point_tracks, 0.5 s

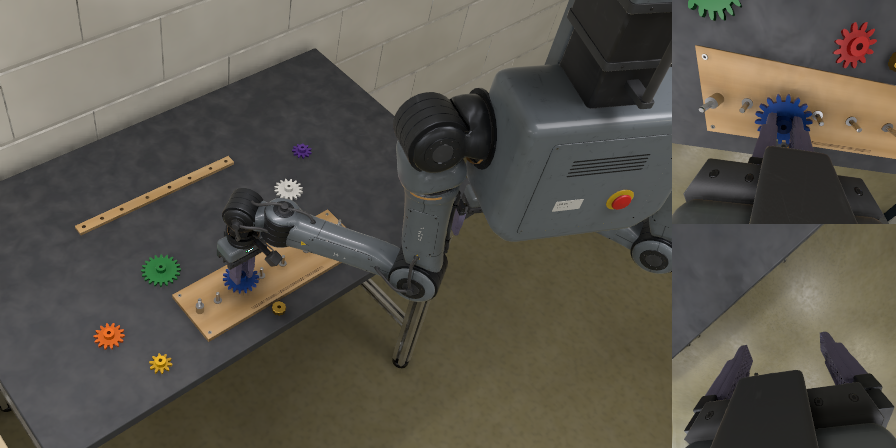R 325 3 1900, -11 64 76, 97 -11 23, 94. L -205 107 1779, -11 64 76, 76 -43 48, 21. Base. Camera 2342, 11 -65 -76
0: (488.6, 189.2, 1.809)
1: (452.6, 227.0, 1.887)
2: (498.3, 221.6, 1.913)
10: (241.5, 237.5, 1.689)
11: (247.8, 268.1, 1.789)
12: (232.3, 276.8, 1.770)
base: (0.000, 0.000, 0.000)

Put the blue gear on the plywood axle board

0: (488.6, 189.1, 1.809)
1: (452.6, 226.9, 1.887)
2: (498.3, 221.6, 1.913)
10: (241.5, 242.1, 1.703)
11: (243.9, 274.4, 1.799)
12: (236.4, 278.7, 1.789)
